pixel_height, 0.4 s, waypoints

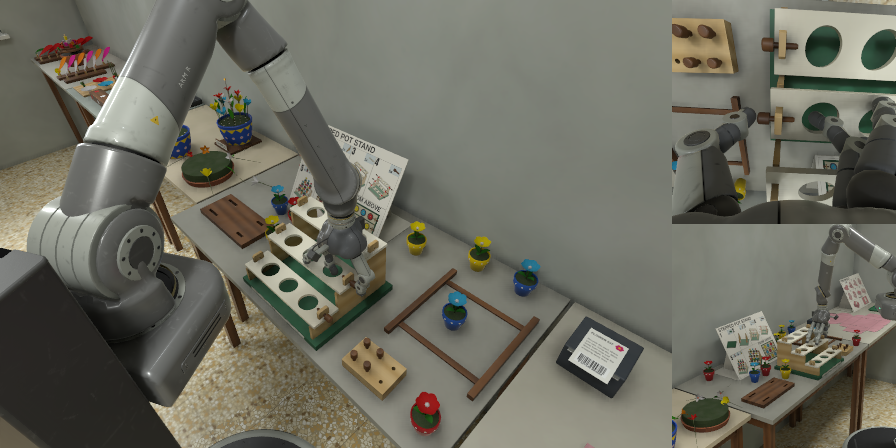R -19 724 683, 1 100 -1, -68 2 74, 72, tips 0 -51 175, 30 115 164, 0 45 178, -30 117 163. Base. Camera 856, -4 63 78, 100 6 0

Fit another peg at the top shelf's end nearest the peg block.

R345273142500500500501t500502500i500510492m500502500r500507494 B500500500
